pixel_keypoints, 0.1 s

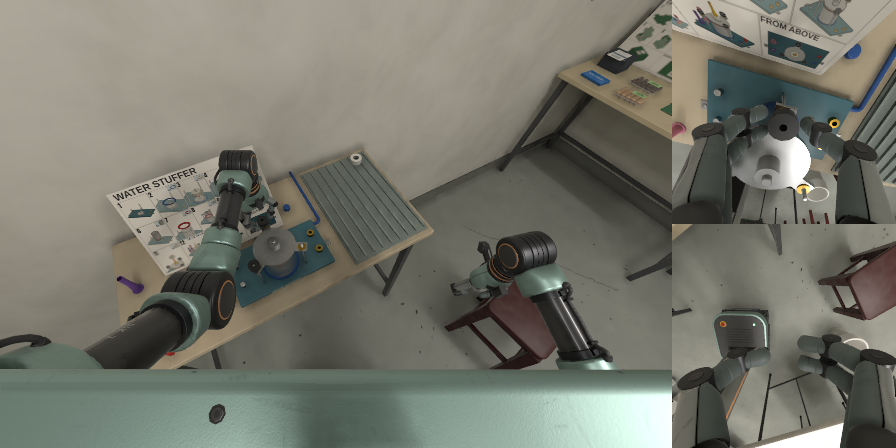R 347 176 699, 0 53 85, 100 -6 4, 26, tips 0 -22 130, 12 21 131, -12 21 131. L -226 -11 832, 0 54 84, 75 -56 36, 35, tips 0 27 146, 12 -26 147, -12 -26 147. Base. Head 0 57. Camera 1654, 0 -54 -84

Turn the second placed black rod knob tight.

R656575500623601500642599500t500499501i500500500m500500500 L416456500430483505421503495t500500500i500500500 B500500500
